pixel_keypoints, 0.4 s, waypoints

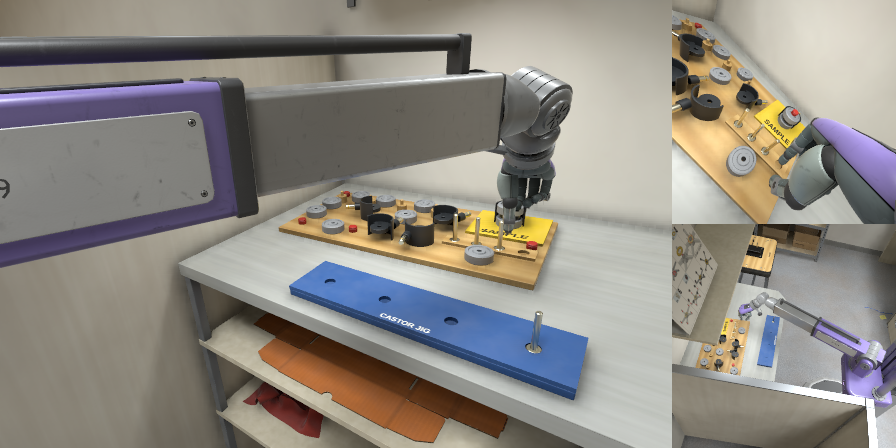R 286 -5 658, 6 92 38, 44 -36 82, 4, tips 15 31 122, 15 64 122, 6 36 87, -8 31 78, -18 33 70. Base. Camera 365, -7 -92 -39

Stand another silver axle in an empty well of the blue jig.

R672375583665478583666473575t500500500i500500500m500499500r500500499l500500501 B500500500
